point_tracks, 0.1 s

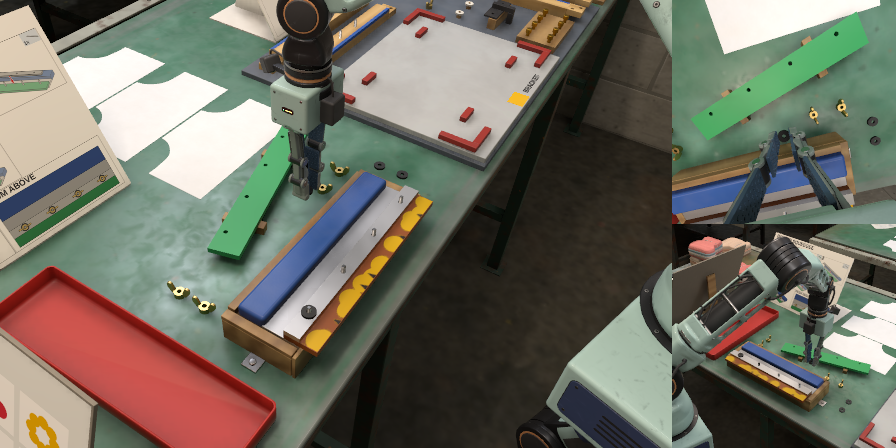R -45 -66 959, -4 73 68, 53 -57 63, 19. Base. Camera 1520, 5 -71 -70
0: (306.6, 114.0, 0.876)
1: (298.7, 186.9, 0.946)
2: (312.8, 173.7, 0.971)
base: (0.000, 0.000, 0.000)

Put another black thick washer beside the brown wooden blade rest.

0: (305.5, 136.2, 0.904)
1: (300.7, 201.5, 0.981)
2: (307.8, 194.6, 0.993)
